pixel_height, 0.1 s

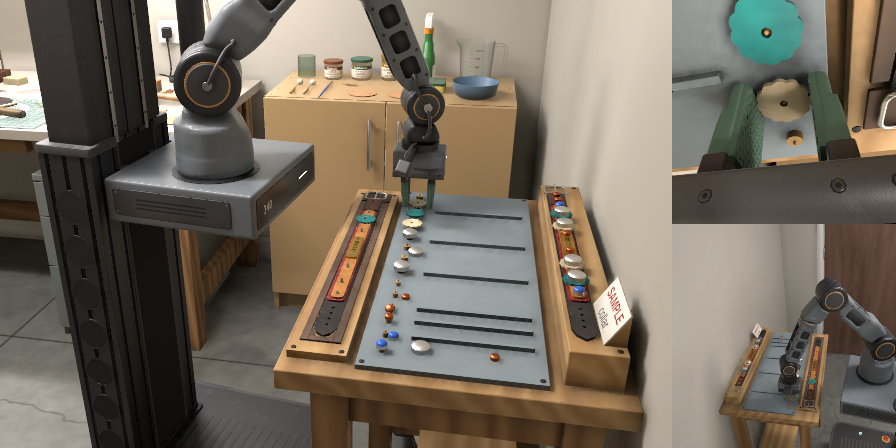R 154 510 1263, 0 100 0, -98 0 20, 34. Base. Camera 528, 0 41 91, 100 1 0

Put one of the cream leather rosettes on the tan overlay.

R415192033500500500490 B500500500
